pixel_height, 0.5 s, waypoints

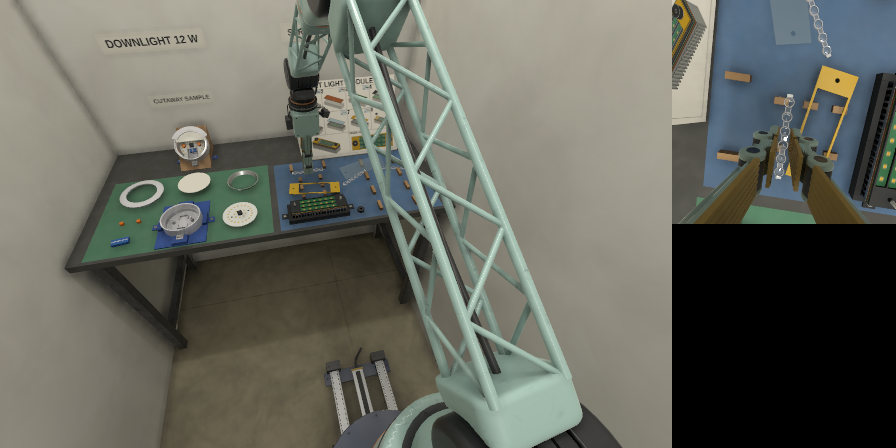R -106 682 907, -1 100 2, 22 2 -97, 14. Camera 755, 0 74 67, 100 0 0

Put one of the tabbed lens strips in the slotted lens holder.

R314186095498502500496
